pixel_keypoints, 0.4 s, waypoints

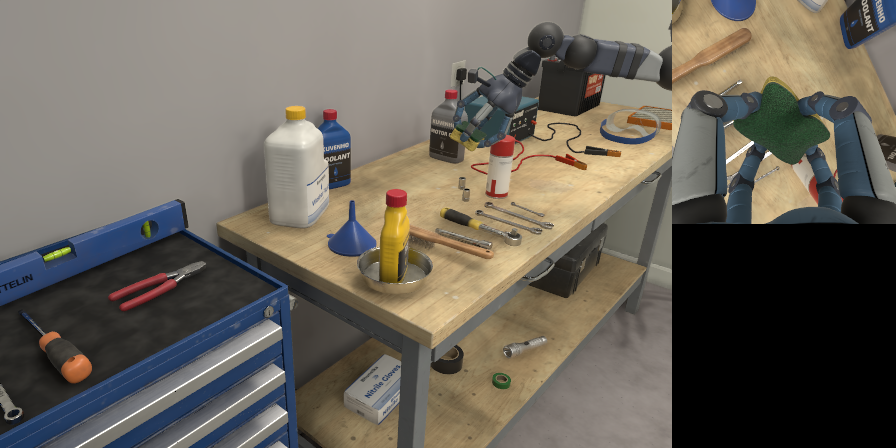R 309 -208 1302, -52 70 48, 44 -27 86, 60, tips 0 -38 146, 29 0 146, 0 38 146, -31 0 146. Base. Camera 609, -1 -90 -44

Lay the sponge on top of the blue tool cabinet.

R665301499627367504634361494t500507498i493500498m500491498r507500498 B500500500
